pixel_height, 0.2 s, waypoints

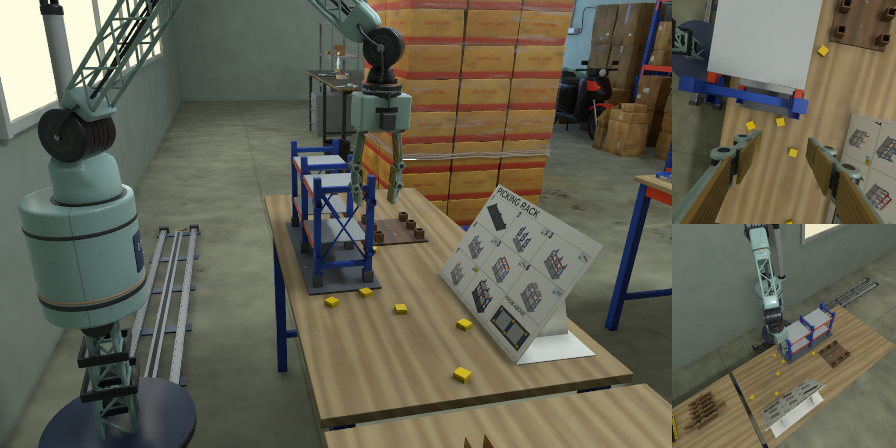R 101 378 1157, -1 100 1, 96 1 26, 74. Base. Camera 658, 0 37 93, 100 -1 0

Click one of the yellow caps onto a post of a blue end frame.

R381216230499504498477 B500500500
